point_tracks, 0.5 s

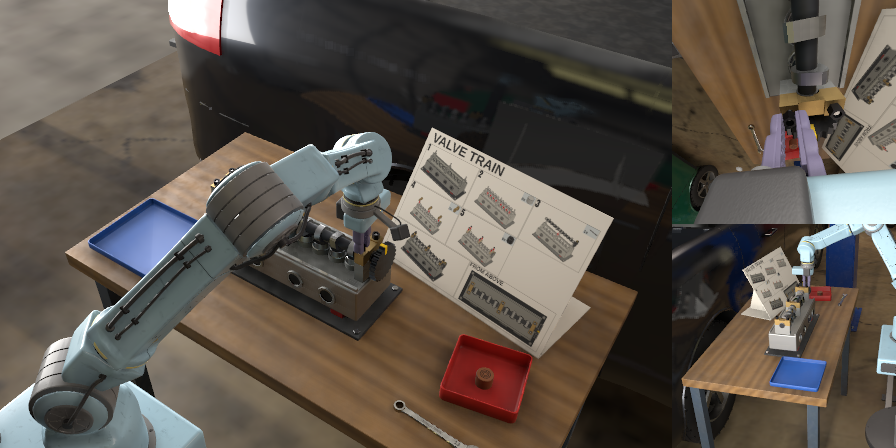R 45 40 1255, 1 77 64, 52 -55 65, 12. Base. Camera 1030, 0 -77 -64
0: (360.1, 192.8, 1.178)
1: (355.0, 249.3, 1.244)
2: (363.5, 239.5, 1.265)
base: (0.000, 0.000, 0.000)

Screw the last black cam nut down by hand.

0: (358.7, 191.3, 1.182)
1: (352.5, 243.2, 1.257)
2: (363.1, 242.3, 1.259)
